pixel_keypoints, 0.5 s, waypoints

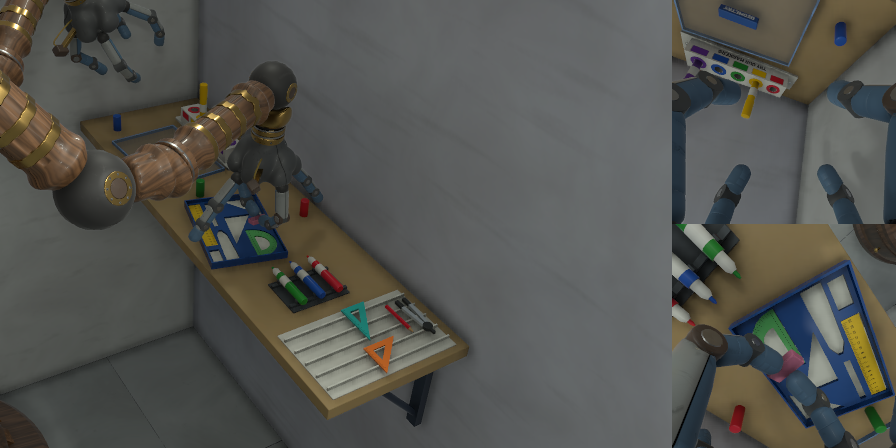R -146 -8 1633, -14 81 58, -61 -53 59, 12, tips 0 -15 163, 137 0 165, 0 16 162, -137 0 165. L -435 -358 1818, 34 47 82, -90 42 14, 115, tips 0 67 179, 67 0 179, 0 -67 179, -67 0 179. Camera 1770, 11 -81 -57

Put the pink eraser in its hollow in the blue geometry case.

R407425487403510490389504478t500501499i500500500m500498499r500500500 L261188500265267500322222500t500500500i500500500m500500500r500500500
